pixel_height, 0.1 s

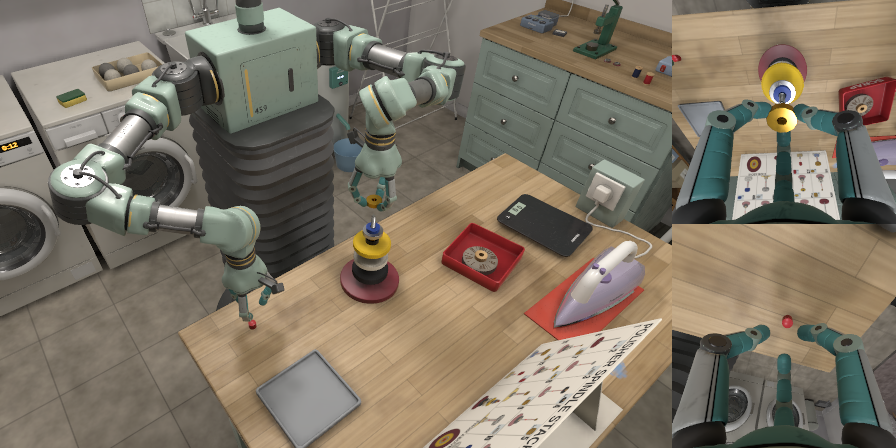R -193 864 667, 0 100 1, -89 1 -46, 37, tips 0 -27 147, 23 13 147, -23 13 146. L 85 675 806, 0 100 1, 44 -1 90, 26, tips 0 20 145, 21 -12 146, -16 -10 146. Base. Camera 941, 0 68 73, 100 0 0

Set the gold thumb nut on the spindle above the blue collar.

R249305075500500500501t500500500i500500500m500500500 L374200267499497500485t500474485i465519475m535517474 B500500500
